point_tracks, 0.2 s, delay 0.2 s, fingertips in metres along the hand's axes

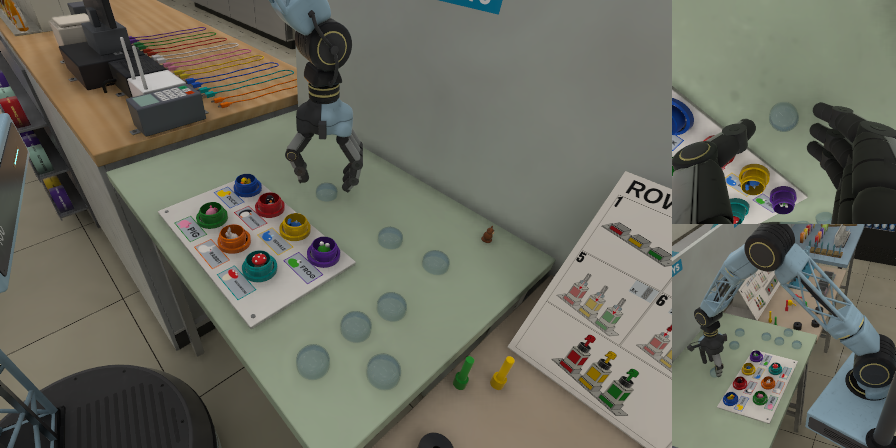R -22 -110 882, 1 76 65, 100 3 -4, 74, tips 0 -51 176, 30 46 178, 0 46 178, -30 46 178. Base. Camera 548, 2 -76 -65
0: (324.0, 123.2, 0.804)
1: (304.1, 172.8, 0.884)
2: (346.5, 173.9, 0.879)
3 thumb: (0.000, -0.051, 0.176)
4 index: (0.030, 0.046, 0.178)
5 middle: (0.000, 0.046, 0.178)
6 ring: (-0.030, 0.046, 0.178)
base: (0.000, 0.000, 0.000)

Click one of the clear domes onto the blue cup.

0: (323.7, 129.4, 0.812)
1: (307.0, 178.0, 0.892)
2: (343.1, 178.9, 0.888)
3 thumb: (0.000, -0.043, 0.176)
4 index: (0.030, 0.038, 0.178)
5 middle: (0.000, 0.038, 0.178)
6 ring: (-0.030, 0.039, 0.178)
